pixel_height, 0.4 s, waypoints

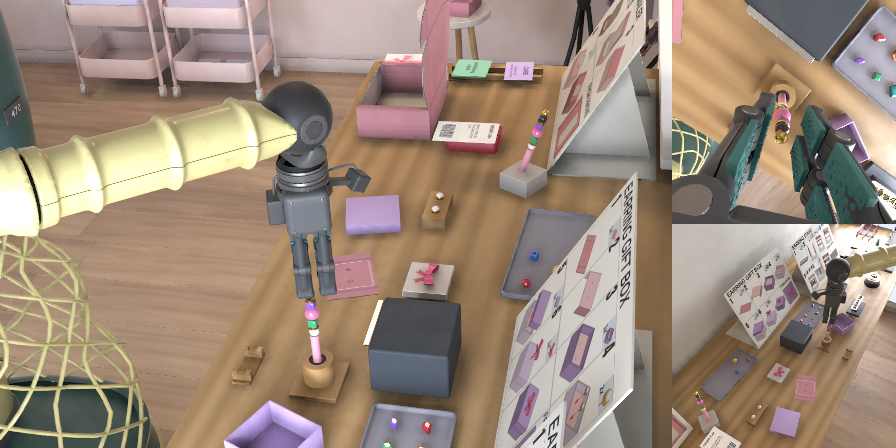R -91 761 1060, 0 100 0, 10 0 -100, 26. Camera 945, -5 54 84, 100 8 0

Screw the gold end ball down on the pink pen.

R310271184500404500500
